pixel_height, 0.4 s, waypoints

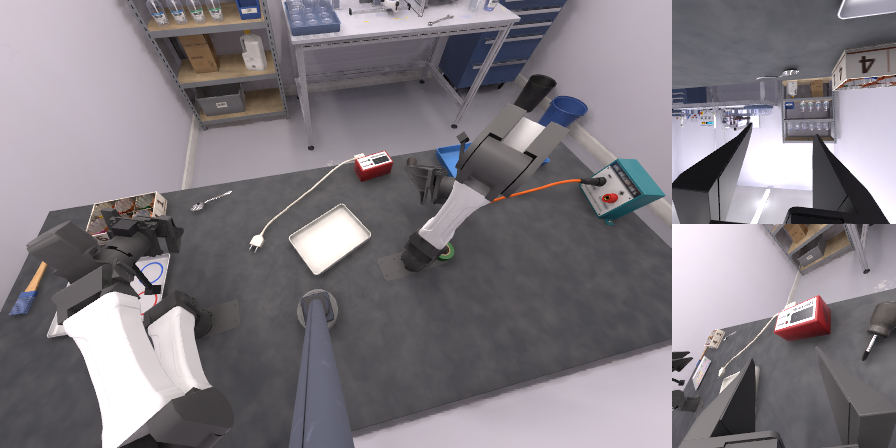R 234 505 481, -78 38 49, 62 53 58, 75. L -431 495 262, -6 41 91, -97 -22 3, 75. Camera 628, 0 87 49, 100 0 0

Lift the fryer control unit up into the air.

R410166121501490487500 L176224141489506491492
